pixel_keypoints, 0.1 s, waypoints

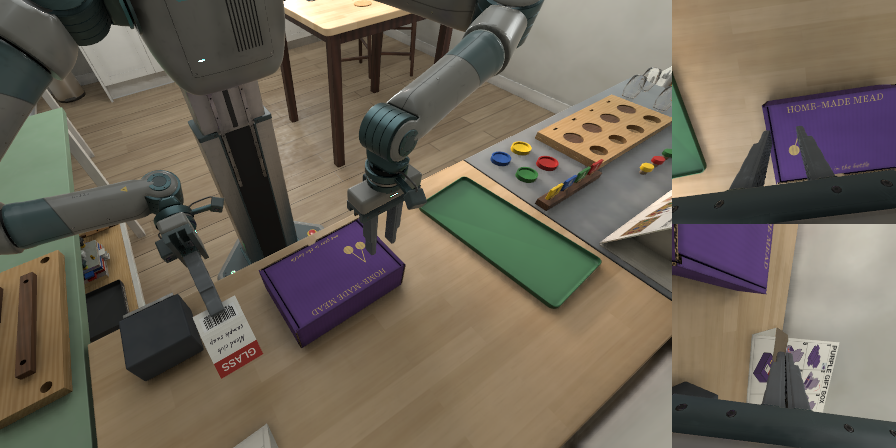R -208 146 569, 52 80 -30, 13 -42 -90, 0. L 92 36 679, 5 66 75, -84 44 -33, 40. Base. Camera 674, -5 -66 -75

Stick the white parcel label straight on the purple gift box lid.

R395520521425603519424600528 L547463500 B500500500
